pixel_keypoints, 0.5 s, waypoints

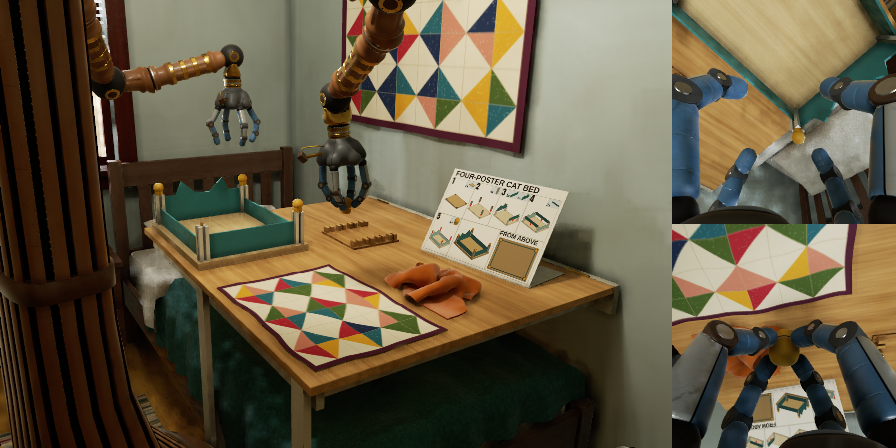R 27 -61 1570, 10 94 34, 37 -35 86, 29, tips 0 -24 179, 24 0 178, 1 24 179, -24 0 178. L -361 -304 2059, -1 96 29, -85 14 -51, 109, tips 0 64 179, 64 0 178, 0 -64 178, -65 0 178. Base. Camera 645, 2 -96 -29

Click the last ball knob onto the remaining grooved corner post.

R442400536444464539449459531t501524487i466502478m500464477r534499477 L397321500379374499416370501t500500500i500500500m500500500r500500500 B500500500
